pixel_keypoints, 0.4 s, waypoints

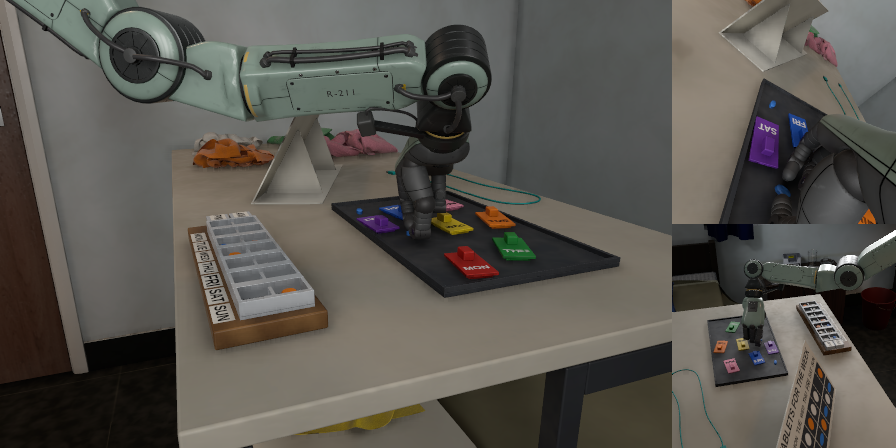R 116 16 713, 3 96 29, -1 -29 96, 8, tips 22 37 129, 24 76 131, 8 52 90, -13 48 80. Base. Camera 230, -3 -96 -29

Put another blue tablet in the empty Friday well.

R579393500579519506576512495t500504500i501490500m500500500r500500500 B500500500
